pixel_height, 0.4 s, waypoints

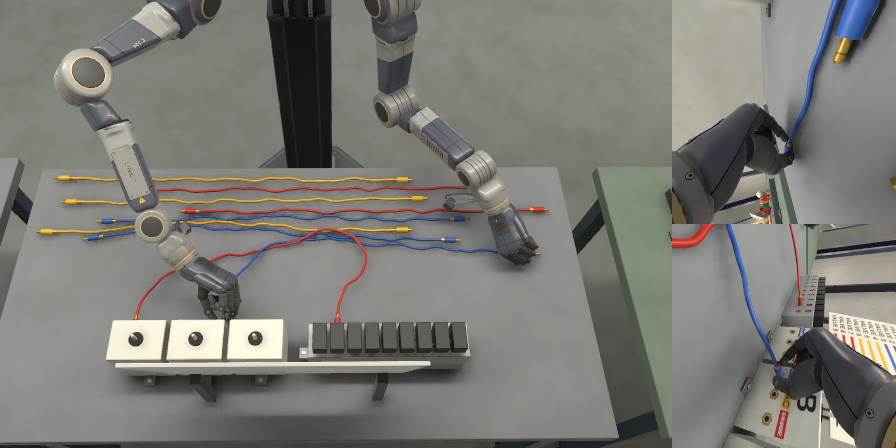R -235 1142 394, 3 70 -71, 100 -4 0, 9, tips 15 29 124, 15 64 125, 7 43 74, -10 40 66, -21 39 59. L 440 1191 565, 73 68 -9, 8 4 100, 7, tips 13 -31 124, 15 -62 125, 6 -44 75, -10 -40 66, -22 -39 60. Base. Camera 1202, 0 88 47, 100 0 0

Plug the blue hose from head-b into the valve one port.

R221316060500500500499t500500500i499500500m500500500r500500499l500500500 L524253008501500501493t502494500i501505500m500500499r500500499l500500500 B500500500
